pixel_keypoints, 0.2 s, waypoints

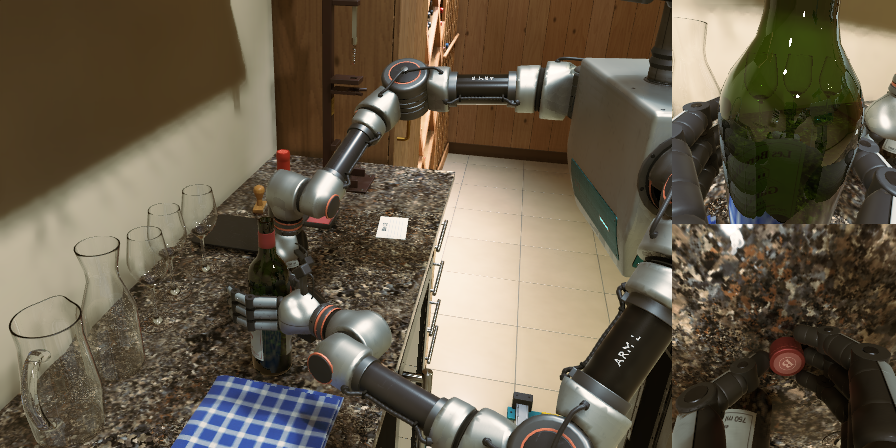R -109 135 1377, -7 86 51, -80 26 -54, 27, tips 0 -21 143, 23 17 145, 0 24 147, -23 17 145. L -140 115 1137, -77 -28 57, 63 -34 69, 95, tips 0 59 145, 23 -54 147, 0 -54 147, -23 -54 147. Base. Camera 758, 0 -90 -44

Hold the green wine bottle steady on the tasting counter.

R449485457453556456441564459t500506498i500499500m500489497r500499500 L467631507437579503396614510t500494500i500508500m500508500r500508500 B500500500
